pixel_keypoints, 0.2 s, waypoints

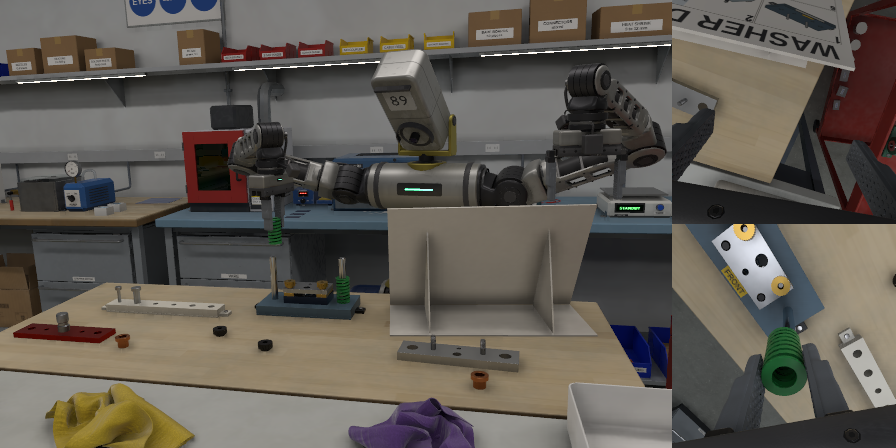R -147 0 1385, 4 98 19, -55 18 -81, 31. L 473 -58 1107, 4 98 19, 99 -2 -11, 110. Base. Camera 467, -4 -98 -19

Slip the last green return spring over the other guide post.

R435426501440498492435501510 L748358500 B500500500
